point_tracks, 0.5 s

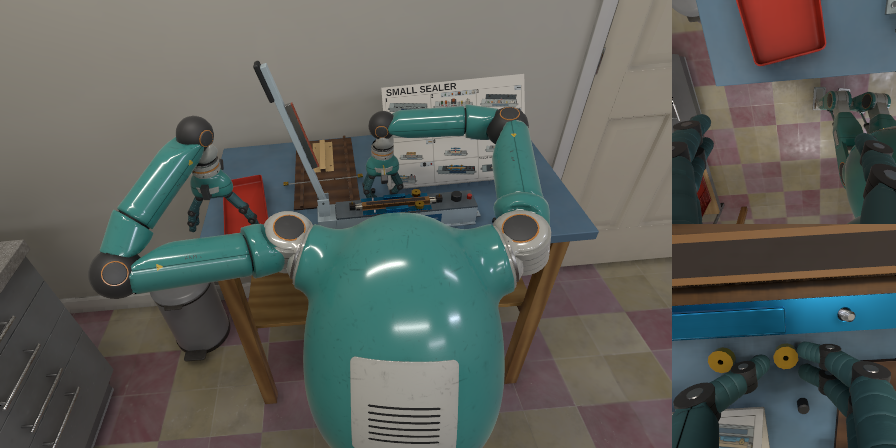R 135 -76 1276, 7 75 66, -100 8 1, 25, tips 0 -21 145, 12 20 146, -12 21 147. L -260 -2 1021, 8 75 66, 99 0 -11, 126, tips 0 75 145, 12 -74 147, -12 -74 147. Base. Camera 826, -8 -75 -66
0: (381.5, 162.0, 1.197)
1: (389.0, 196.1, 1.275)
2: (373.7, 197.4, 1.276)
3: (0.000, -0.021, 0.145)
4: (0.012, 0.020, 0.146)
5: (-0.012, 0.021, 0.147)
10: (209.4, 180.4, 0.942)
11: (253.6, 222.2, 1.013)
12: (193.1, 222.3, 1.029)
13: (0.000, 0.075, 0.145)
14: (0.012, -0.074, 0.147)
15: (-0.012, -0.074, 0.147)
base: (0.000, 0.000, 0.000)

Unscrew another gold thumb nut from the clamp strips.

0: (390.0, 143.9, 1.146)
1: (394.8, 183.3, 1.216)
2: (383.4, 179.1, 1.234)
3: (0.000, -0.017, 0.145)
4: (0.012, 0.017, 0.146)
5: (-0.012, 0.016, 0.147)
10: (209.2, 180.4, 0.942)
11: (253.5, 222.2, 1.012)
12: (192.9, 222.3, 1.029)
